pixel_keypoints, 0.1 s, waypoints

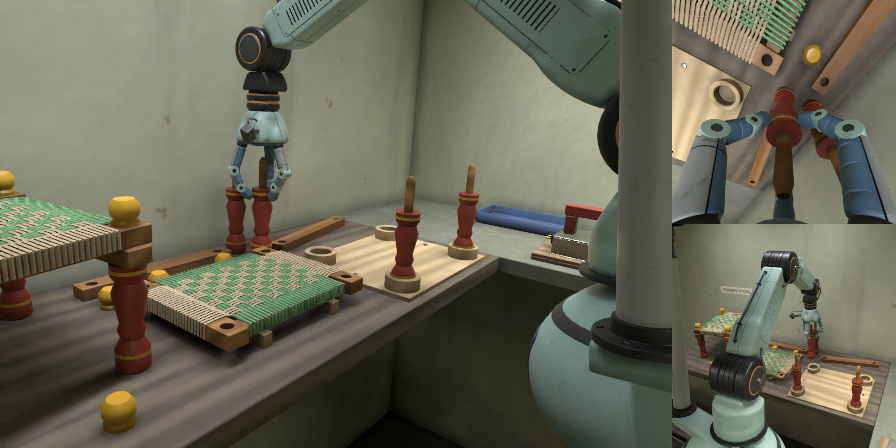R -138 -61 948, -5 96 26, -79 -20 59, 36, tips 0 -26 146, 22 13 146, -23 13 146. Base. Camera 322, 5 -97 -25

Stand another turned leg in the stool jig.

R435336502442435506426430497t500504499i494497498m505498498 B500500500
